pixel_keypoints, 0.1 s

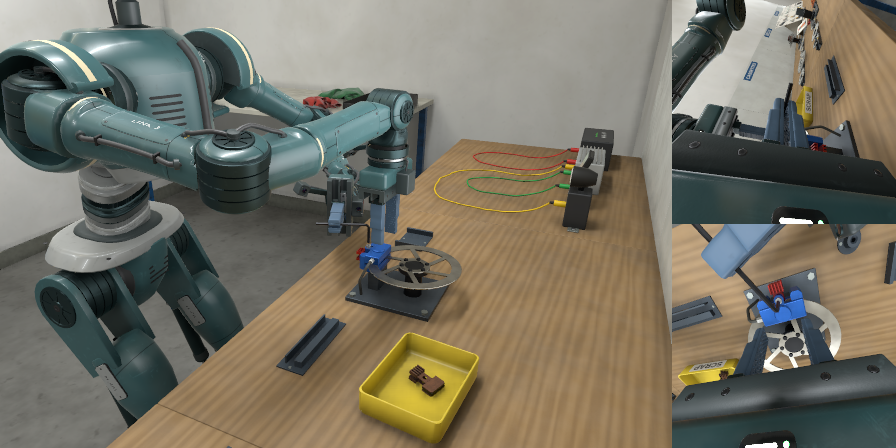R 84 13 885, 0 92 39, 50 -34 80, 44. L -2 0 901, -10 38 -92, -1 92 38, 3. Base. Camera 476, 0 -92 -39

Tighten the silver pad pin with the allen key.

R550409500 L504467502499509501499494503 B500500500
